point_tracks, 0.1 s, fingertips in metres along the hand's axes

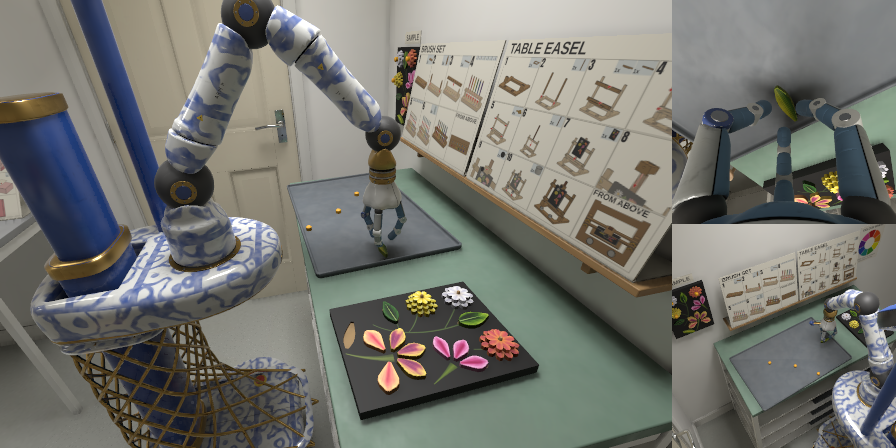R 113 30 794, 6 87 49, 66 33 -67, 33, tips 0 -25 147, 21 12 147, -21 12 147. Base. Camera 470, -6 -87 -49
0: (381.2, 190.7, 0.736)
1: (372.6, 231.3, 0.812)
2: (388.8, 239.0, 0.777)
3 thumb: (0.000, -0.025, 0.147)
4 index: (0.021, 0.012, 0.147)
5 middle: (-0.021, 0.012, 0.147)
base: (0.000, 0.000, 0.000)

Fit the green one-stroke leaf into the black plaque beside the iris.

0: (381.4, 196.5, 0.742)
1: (372.5, 236.1, 0.819)
2: (388.6, 244.2, 0.783)
4 index: (0.021, 0.012, 0.146)
5 middle: (-0.022, 0.013, 0.147)
